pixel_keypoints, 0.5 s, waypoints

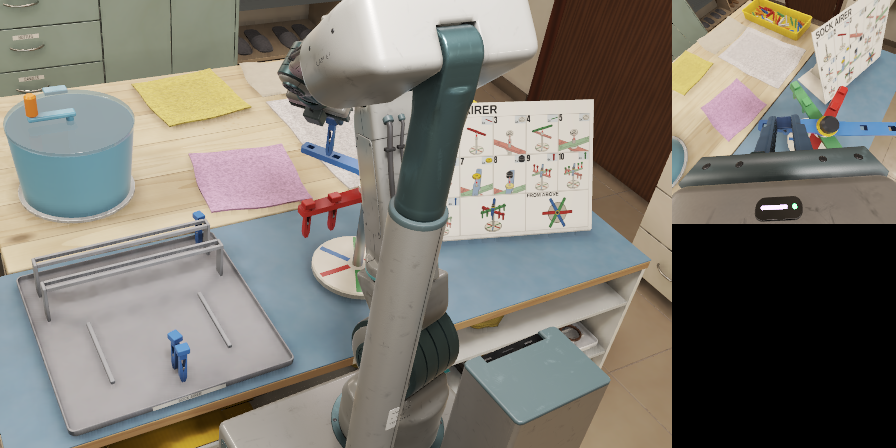R -7 -199 1477, 19 20 96, 92 32 -25, 21. Base. Camera 1901, 10 -79 -60

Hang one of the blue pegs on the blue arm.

R485301510498333507508338509 B500500500
